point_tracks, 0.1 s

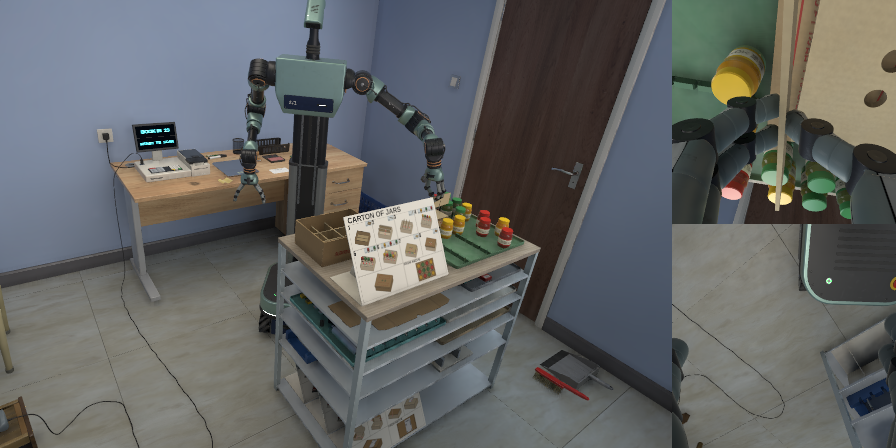R -449 -128 2296, -8 89 44, 100 5 8, 126, tips 0 -75 146, 12 74 147, -12 74 147. L 431 -115 1926, 13 86 50, -63 -31 71, 0, tips 0 7 145, 12 -7 146, -12 -8 146. Base. Camera 1751, 9 -89 -45
0: (248.5, 176.8, 2.243)
1: (234.5, 197.7, 2.291)
2: (262.9, 199.2, 2.302)
3: (0.000, -0.075, 0.146)
4: (0.012, 0.074, 0.147)
5: (-0.012, 0.074, 0.147)
10: (433.2, 171.4, 1.867)
11: (431.9, 196.0, 1.933)
12: (435.5, 197.3, 1.919)
13: (0.000, 0.007, 0.145)
14: (0.012, -0.007, 0.146)
15: (-0.012, -0.008, 0.146)
base: (0.000, 0.000, 0.000)

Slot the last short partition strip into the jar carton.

0: (248.6, 176.8, 2.243)
1: (234.6, 197.7, 2.291)
2: (262.9, 199.3, 2.302)
10: (422.8, 172.1, 1.851)
11: (422.6, 197.2, 1.915)
12: (425.7, 198.5, 1.899)
13: (0.000, -0.017, 0.130)
14: (0.012, 0.012, 0.136)
15: (-0.012, 0.011, 0.136)
